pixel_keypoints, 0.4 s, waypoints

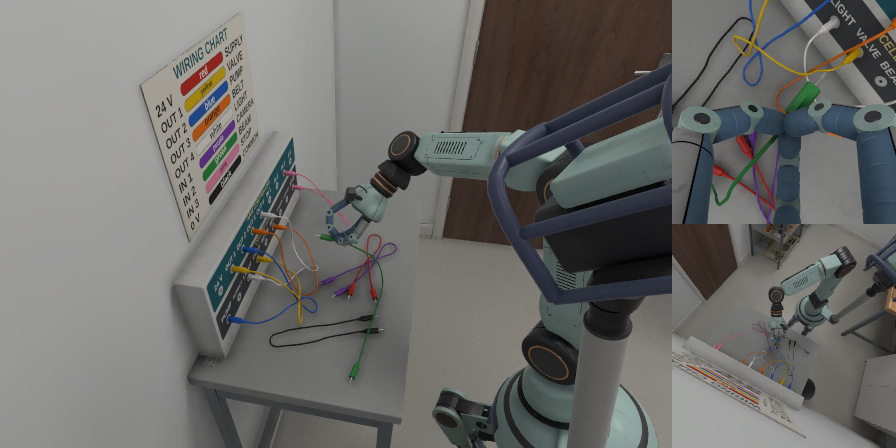R -1 36 990, -63 74 24, -28 -51 81, 1, tips 0 -7 134, 8 4 130, -5 8 135. Base. Camera 829, -2 -77 -64

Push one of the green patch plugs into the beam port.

R498472577473530594472526588t500508494i496498497m510489491 B500500500
